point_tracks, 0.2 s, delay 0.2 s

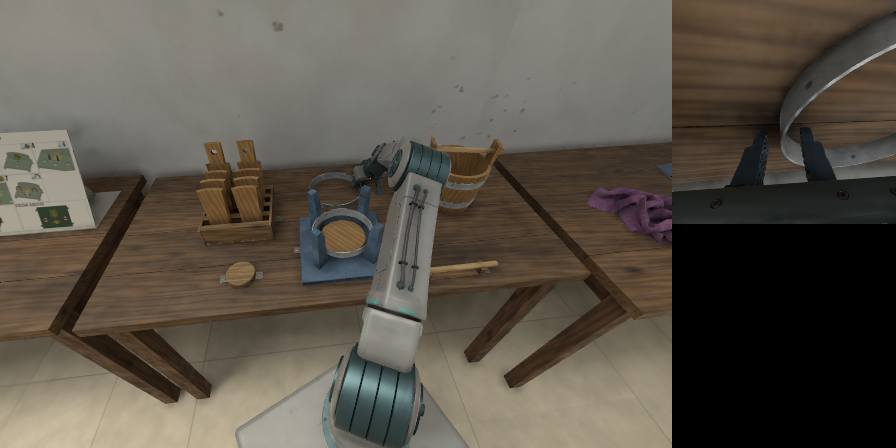R 86 -159 1082, -30 22 93, -92 19 -34, 31. Base. Camera 678, 0 -70 -71
0: (370.5, 169.3, 0.970)
1: (363.3, 180.7, 1.091)
2: (351.5, 182.6, 1.073)
base: (0.000, 0.000, 0.000)

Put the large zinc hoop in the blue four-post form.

0: (370.2, 169.7, 0.971)
1: (362.3, 181.2, 1.090)
2: (352.5, 182.8, 1.076)
